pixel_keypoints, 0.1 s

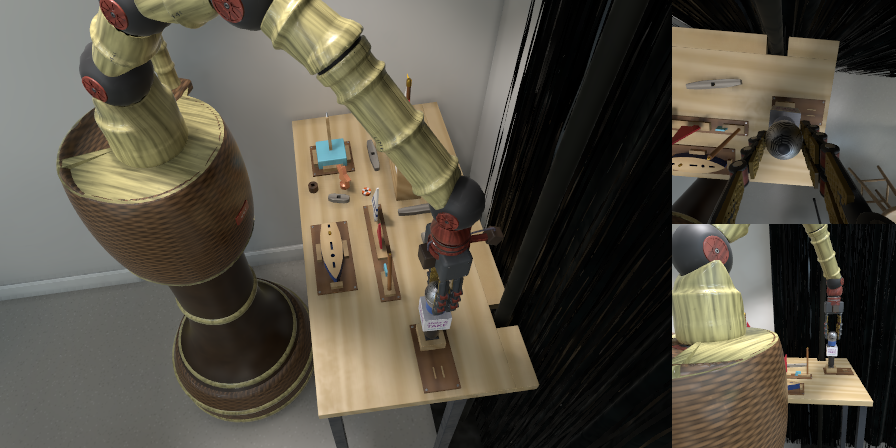R 200 133 986, 6 59 80, 24 77 -59, 49. Camera 1098, -7 -60 -80

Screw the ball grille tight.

R608551502593569511609635492
